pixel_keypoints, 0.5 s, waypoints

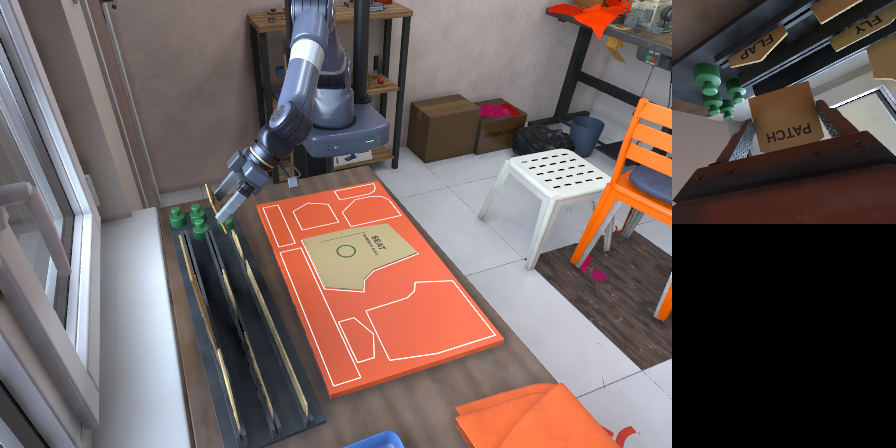R -241 -41 995, -67 72 18, 28 47 -83, 89. Base. Camera 1450, 0 -79 -61

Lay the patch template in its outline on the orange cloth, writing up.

R434372518428441538414459540 B500500500
